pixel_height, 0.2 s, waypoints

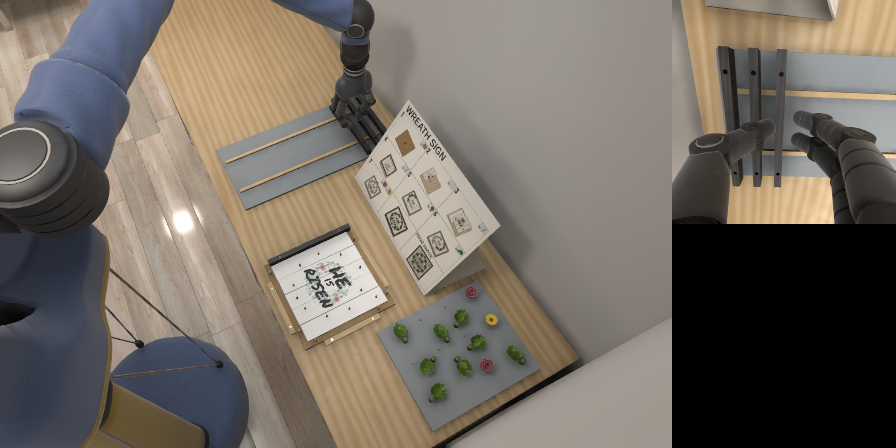R 34 1099 1006, -1 100 -1, -90 -1 -44, 20, tips 0 -22 177, 15 20 178, -15 20 178. Base. Camera 1187, -1 87 50, 100 2 0

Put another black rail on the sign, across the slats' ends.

R353115089501497500499t500500500i500500500m500500500 B500500500
